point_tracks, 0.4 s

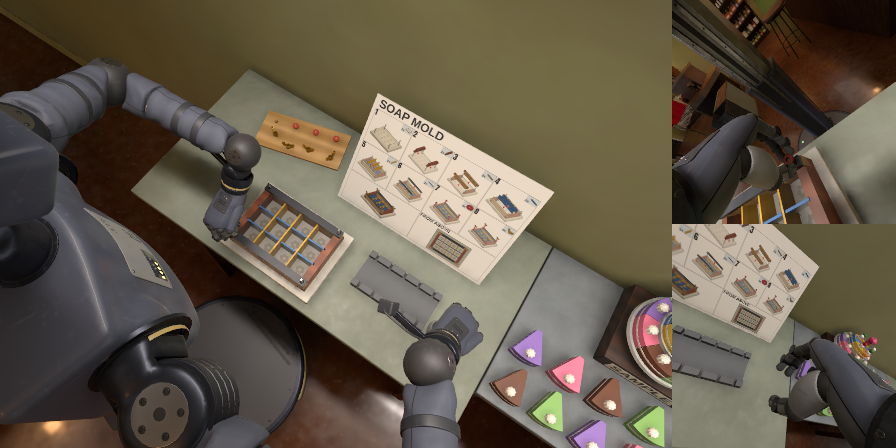R 200 202 843, -1 38 92, 75 -61 26, 36, tips 15 21 125, 24 72 126, 6 72 126, -10 40 66, -21 39 59. L -250 10 1028, 5 43 90, 58 -74 32, 9, tips 15 -33 124, 24 -58 125, 6 -56 125, -10 -43 56, -22 -42 51. Base. Camera 1054, 1 -38 -93
0: (456.2, 316.9, 0.732)
1: (429.3, 338.3, 0.835)
2: (449.5, 318.7, 0.850)
3: (0.015, 0.021, 0.125)
4: (0.024, 0.072, 0.126)
5: (0.006, 0.072, 0.126)
6: (-0.010, 0.040, 0.066)
7: (-0.021, 0.039, 0.059)
10: (212.4, 202.8, 0.920)
11: (231.9, 222.5, 1.032)
12: (223.7, 231.7, 1.023)
13: (0.015, -0.033, 0.124)
14: (0.024, -0.058, 0.125)
15: (0.006, -0.056, 0.125)
16: (-0.010, -0.043, 0.056)
17: (-0.022, -0.042, 0.051)
base: (0.000, 0.000, 0.000)

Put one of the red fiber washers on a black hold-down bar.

0: (456.1, 316.7, 0.732)
1: (429.2, 338.1, 0.835)
2: (449.4, 318.6, 0.850)
10: (212.7, 203.2, 0.921)
11: (230.9, 224.2, 1.033)
12: (225.2, 230.6, 1.026)
13: (0.016, -0.044, 0.121)
14: (0.023, -0.054, 0.124)
15: (0.006, -0.050, 0.122)
16: (-0.010, -0.042, 0.056)
